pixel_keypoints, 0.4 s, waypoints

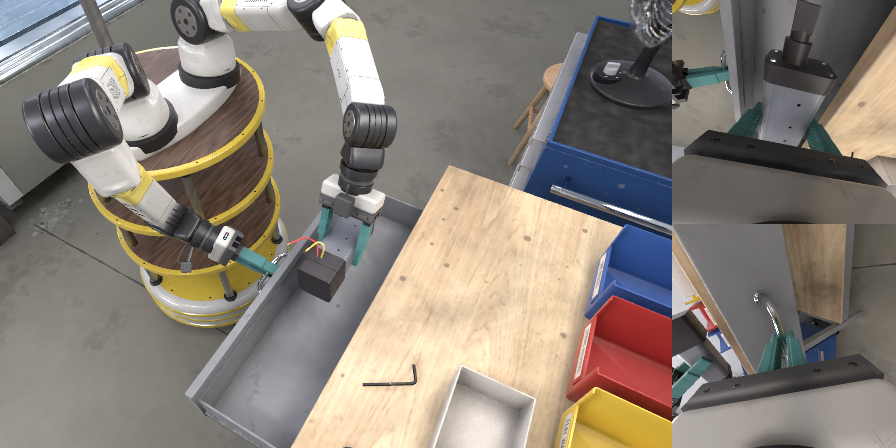R -148 109 1033, 86 48 19, -40 37 84, 11. L 7 52 890, -19 84 51, 88 38 -30, 68. Camera 1676, 0 -62 -79

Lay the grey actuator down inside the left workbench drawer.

R389532500436566505434570496 L513513603518592598487570592
